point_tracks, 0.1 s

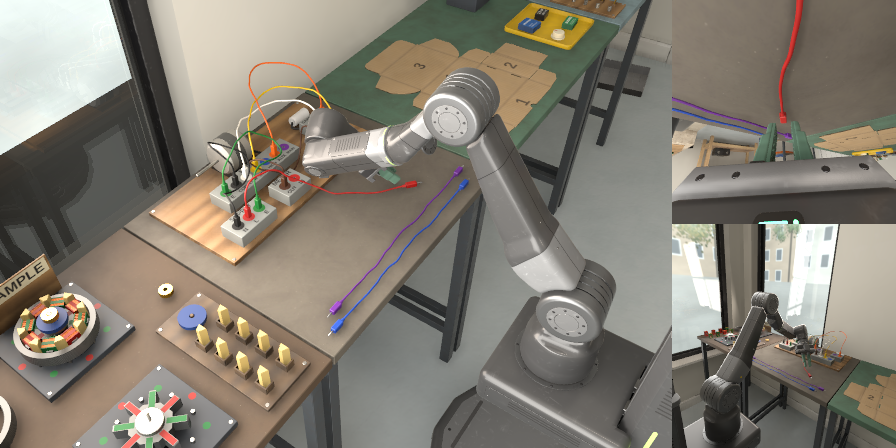R 129 -114 1482, 67 37 64, -29 -67 69, 19. Base. Camera 1839, -3 -71 -71
0: (357.2, 150.5, 1.405)
1: (394.0, 178.7, 1.468)
2: (388.1, 168.3, 1.495)
base: (0.000, 0.000, 0.000)

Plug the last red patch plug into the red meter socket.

0: (359.0, 150.9, 1.408)
1: (395.8, 178.9, 1.471)
2: (390.0, 168.6, 1.497)
